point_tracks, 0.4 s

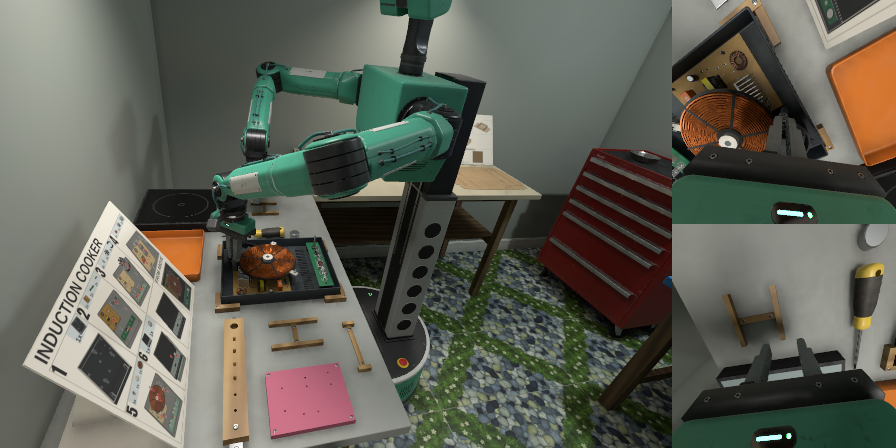R -286 -96 1256, -12 86 50, 25 52 -82, 38. L -281 83 972, -12 85 51, -90 -31 32, 7. Base. Camera 661, 12 -86 -50
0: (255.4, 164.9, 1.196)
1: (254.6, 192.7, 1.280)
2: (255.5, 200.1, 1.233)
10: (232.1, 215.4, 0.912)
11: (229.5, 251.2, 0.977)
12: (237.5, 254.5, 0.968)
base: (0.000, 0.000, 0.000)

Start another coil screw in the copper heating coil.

0: (255.3, 164.9, 1.196)
1: (254.5, 192.7, 1.280)
2: (255.5, 200.1, 1.232)
10: (232.1, 215.7, 0.913)
11: (233.5, 251.1, 0.981)
12: (233.6, 255.3, 0.965)
